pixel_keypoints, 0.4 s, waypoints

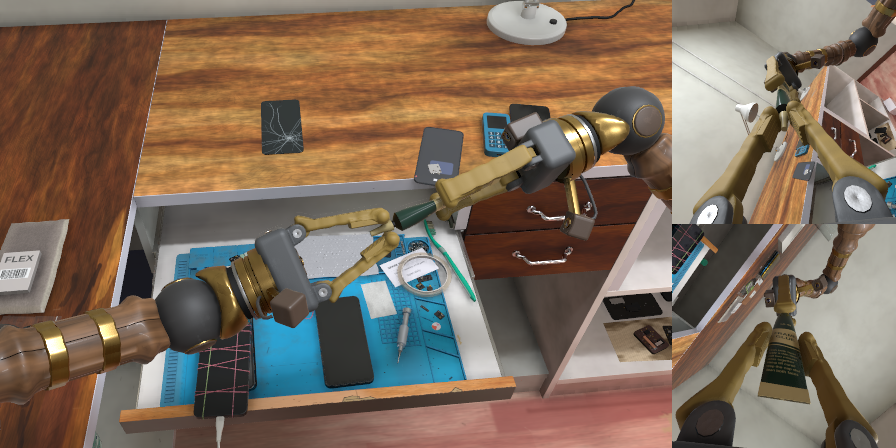R 118 -28 620, -92 39 -9, -3 -27 -96, 29. L 45 6 611, 91 -40 9, 40 91 8, 9. Camera 812, 0 -68 -73

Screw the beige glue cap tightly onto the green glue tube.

R715393500611469496616447504 L437578499549522501540490499
